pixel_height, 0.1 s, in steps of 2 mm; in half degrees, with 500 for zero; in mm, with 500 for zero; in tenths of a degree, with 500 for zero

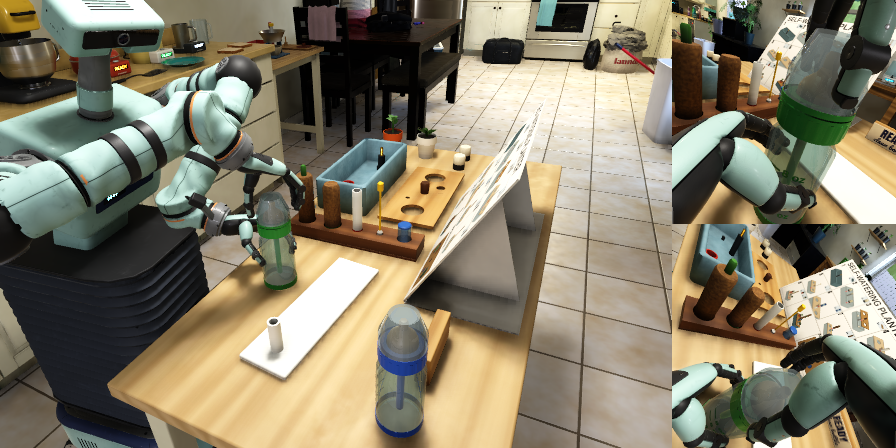R -123 373 700, 0 100 0, 93 0 38, 67, tips 13 0 104, 18 79 105, 3 79 106. L -128 469 698, 56 51 -66, -76 0 -65, 53, tips 13 -8 104, 18 -73 105, 3 -74 105. Base. Camera 1331, -2 51 86, 100 4 0

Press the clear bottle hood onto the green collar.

R272205480500500500499t500499500i500500500m500500500 L275253430500500500485t504453483i498533493m500518497 B500500500
